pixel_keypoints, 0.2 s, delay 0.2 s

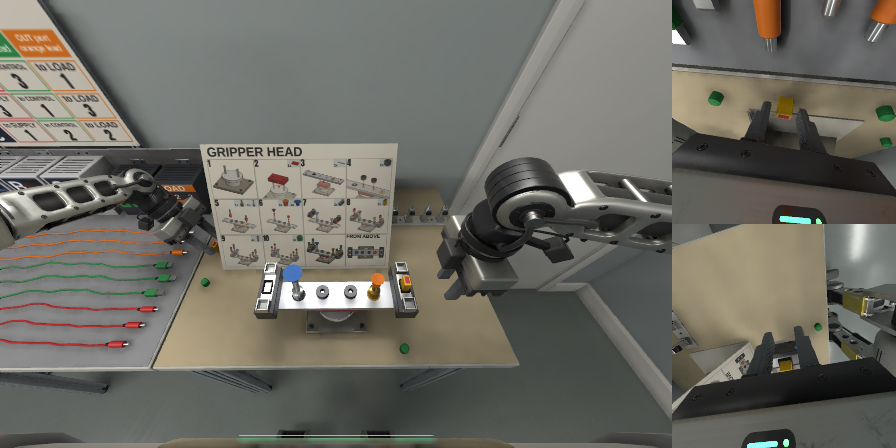R 200 106 397, 0 66 75, 1 75 -66, 29. L -324 53 596, 49 64 59, 18 -74 65, 36. Base. Head 0 49. Camera 1360, 0 -66 -75

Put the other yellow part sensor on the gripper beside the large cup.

R644528500 L337483500381524481377533520 B500500500 E500500
